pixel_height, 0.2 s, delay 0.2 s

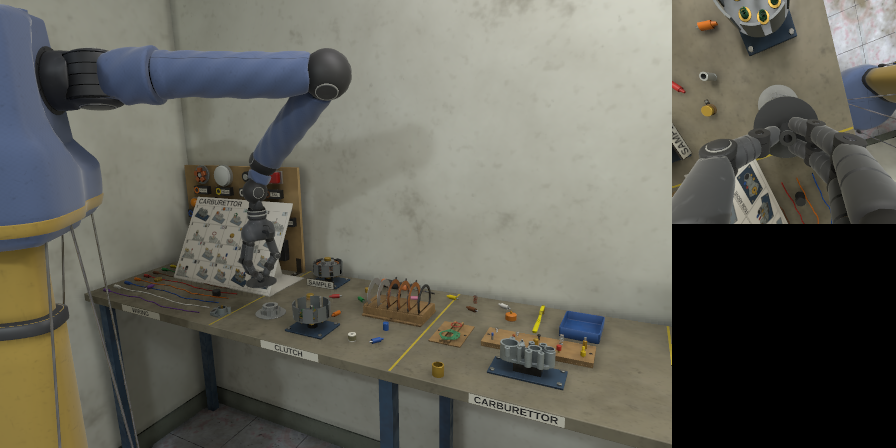R -261 490 1496, 0 100 1, -82 0 -57, 9, tips 0 -15 176, 15 15 178, -15 17 178. Base. Camera 632, -1 22 97, 100 4 0

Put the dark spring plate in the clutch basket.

R285272152500500499491t500513494i500488495m500490496 B500500500
